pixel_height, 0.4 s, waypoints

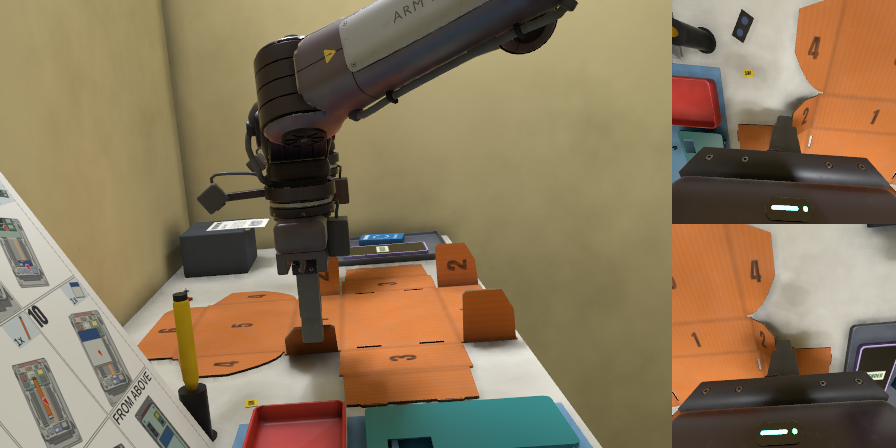R -37 228 950, 0 100 0, 2 0 100, 0. L -43 230 638, 0 100 -1, 2 1 100, 0. Base. Camera 278, -2 19 98, 100 8 0

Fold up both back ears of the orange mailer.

R320252064498500501500 L313303063503500500501 B500500500
